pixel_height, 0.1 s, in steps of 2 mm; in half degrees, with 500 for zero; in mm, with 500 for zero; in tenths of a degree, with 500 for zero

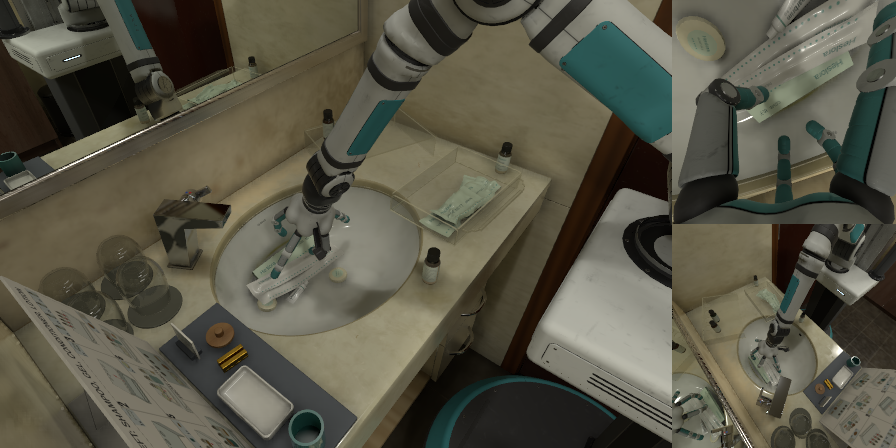R -105 671 692, -32 90 29, -67 -43 61, 62, tips 0 -41 146, 112 -36 130, 23 31 146, -22 31 147, -112 -37 129. Base. Camera 1416, -2 68 74, 100 4 0

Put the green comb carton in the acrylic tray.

R298238368500500501498t500503500i501499499m499499500r501499500l499500500 B500500500
